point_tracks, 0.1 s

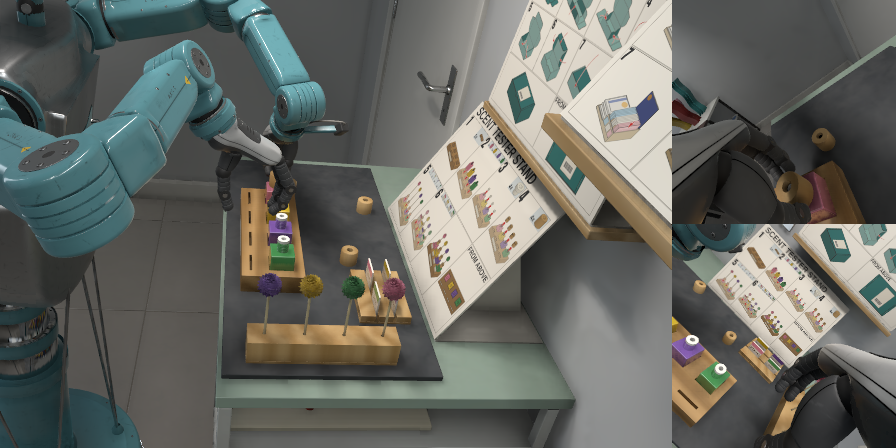R -125 -31 990, -13 85 51, 98 2 22, 50, tips 15 14 124, 24 79 125, 7 79 125. L -115 -96 1321, -14 84 52, 40 53 -75, 34, tips 16 -22 124, 23 -71 125, 6 -72 125. Base. Camera 715, 13 -85 -52
0: (256.0, 126.7, 0.928)
1: (226.0, 201.2, 0.982)
2: (273.8, 202.5, 0.997)
3: (0.015, 0.014, 0.124)
4: (0.024, 0.079, 0.125)
5: (0.007, 0.079, 0.125)
10: (282.3, 117.8, 1.259)
11: (281.1, 180.9, 1.301)
12: (271.9, 167.9, 1.342)
13: (0.016, -0.022, 0.124)
14: (0.023, -0.071, 0.125)
15: (0.006, -0.072, 0.125)
base: (0.000, 0.000, 0.000)

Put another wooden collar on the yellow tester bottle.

0: (256.1, 126.9, 0.928)
1: (226.0, 201.4, 0.982)
2: (274.0, 202.7, 0.997)
10: (282.4, 117.8, 1.260)
11: (280.9, 180.5, 1.303)
12: (272.3, 168.3, 1.341)
13: (0.016, -0.025, 0.124)
14: (0.023, -0.069, 0.125)
15: (0.006, -0.070, 0.125)
